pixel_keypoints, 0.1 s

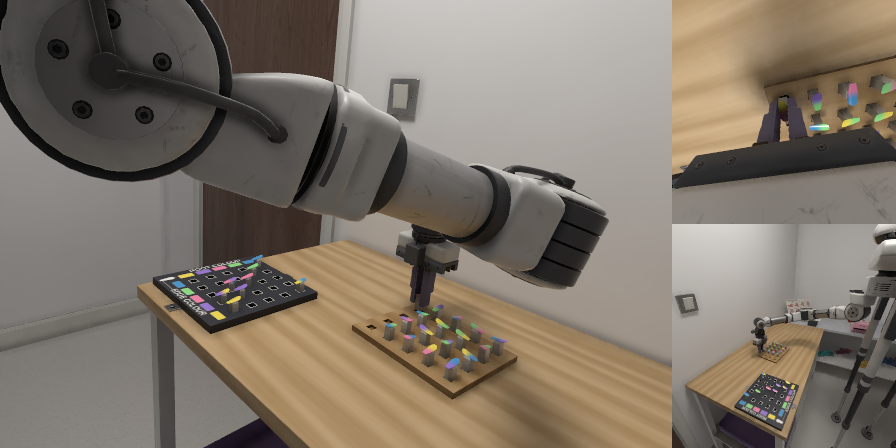R 162 142 818, -8 96 28, 62 26 -74, 12. Base. Camera 382, 9 -96 -27

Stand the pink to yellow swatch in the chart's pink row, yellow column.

R590500490575587487587594494 B500500500
